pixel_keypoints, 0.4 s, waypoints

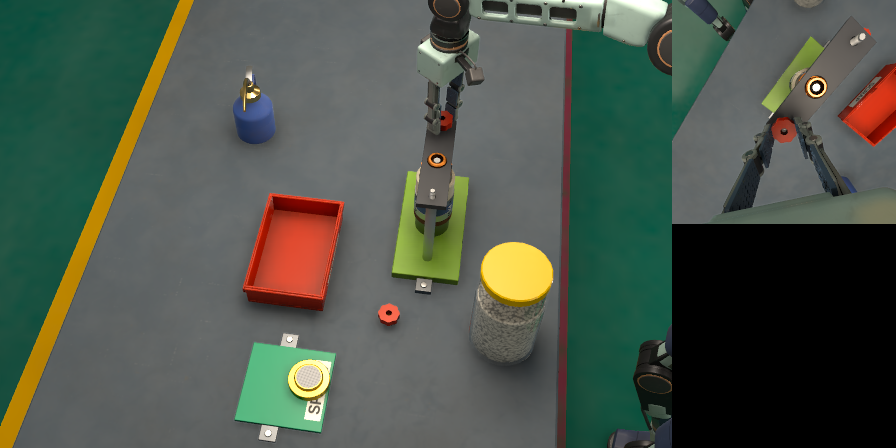R 197 -199 1600, 4 60 80, -73 57 -39, 35. Camera 1416, -4 -59 -80

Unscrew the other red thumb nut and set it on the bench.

R610264499609333495602342503
